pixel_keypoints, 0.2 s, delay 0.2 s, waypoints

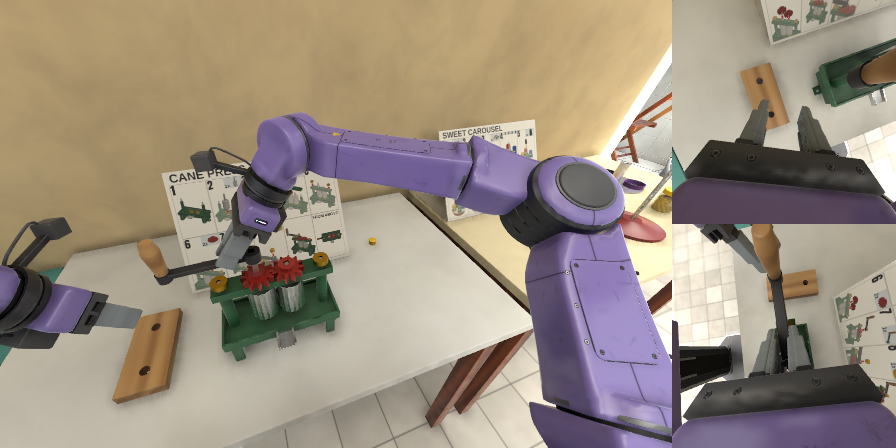R -178 52 427, -56 76 33, -33 -57 75, 16. L -340 141 404, 9 44 90, 98 11 -15, 42. Base. Camera 539, 0 -80 -60

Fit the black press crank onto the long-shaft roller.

R425465510392557525392545497 L193616498 B500500501
